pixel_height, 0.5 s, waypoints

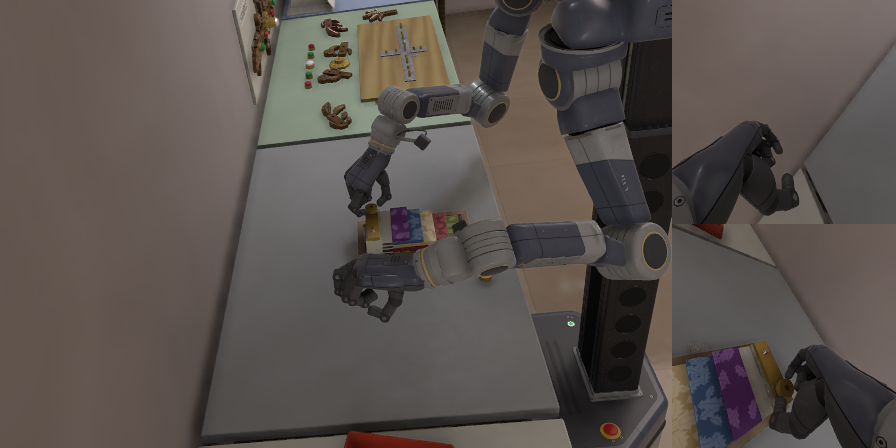R -42 881 1207, 0 100 0, -80 1 -60, 16, tips 17 25 107, 17 69 108, 7 44 69, -10 41 62, -22 39 56. L -72 752 774, -54 84 -9, 82 49 -30, 18, tips 17 -24 107, 17 -70 108, 6 -44 74, -10 -40 66, -21 -39 60. Base. Camera 944, -8 60 80, 99 14 0

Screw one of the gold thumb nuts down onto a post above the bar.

R371210062500375499499t500500500i500500500m500499505r500500503l501500502 L355308192500500500501t500500500i500500499m500500499r500500500l500500500 B500500500
